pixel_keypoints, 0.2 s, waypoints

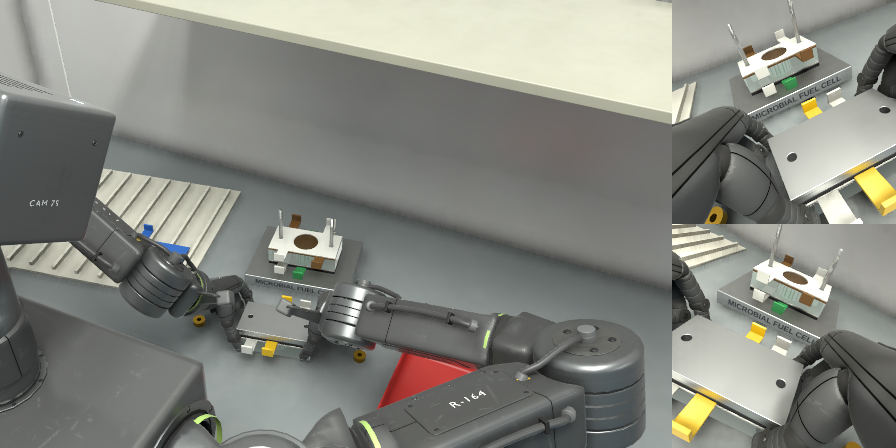R -38 166 1011, -40 67 62, 21 -59 78, 35, tips 12 7 105, 12 72 105, 5 37 53, -9 35 47, -18 35 43. L -135 151 1026, 33 78 52, -21 60 -77, 37, tips 13 -4 106, 12 -69 105, 5 -38 53, -8 -36 47, -18 -35 43. Base. Camera 1575, 4 -78 -62

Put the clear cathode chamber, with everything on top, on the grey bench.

R506592500468690499479645502t500500500i500502500m500500500r500500500l501499501 L376560502403673500416629504t500501500i500498500m500500500r500500500l500500500 B500500500
